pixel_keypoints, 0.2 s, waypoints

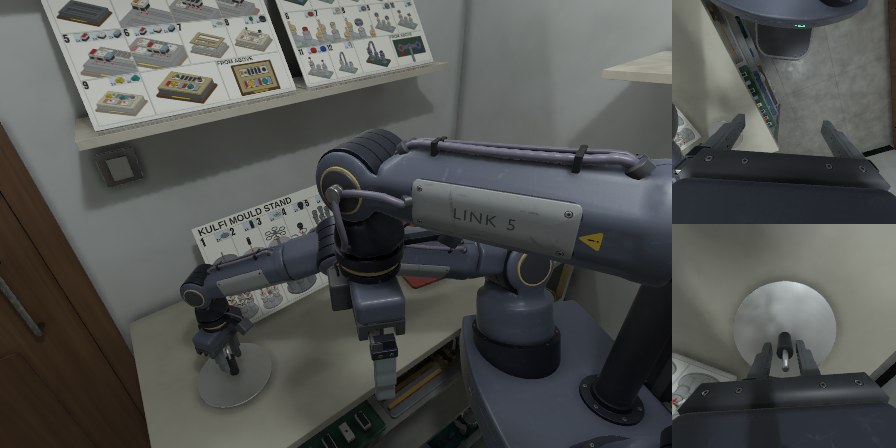R -246 315 829, 10 86 51, -39 50 -77, 34. L 46 146 433, 9 85 51, 11 50 -86, 110. Base. Camera 727, -9 -85 -51

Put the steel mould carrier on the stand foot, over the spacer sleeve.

R379641492 L533561499549750500527621500 B500500500
